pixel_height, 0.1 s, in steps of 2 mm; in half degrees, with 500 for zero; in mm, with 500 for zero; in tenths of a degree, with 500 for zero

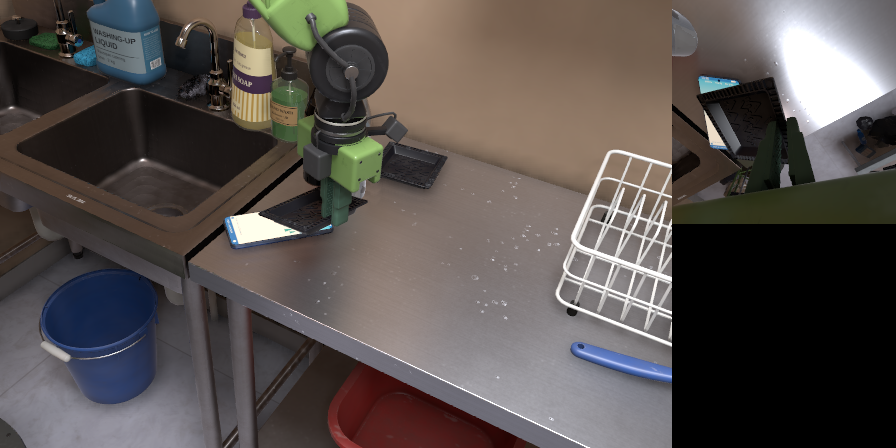R 23 518 660, 0 100 0, 65 0 -76, 10. Base. Camera 1408, 3 62 78, 100 -5 0

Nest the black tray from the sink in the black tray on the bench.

R338221446500500500490 B500500500
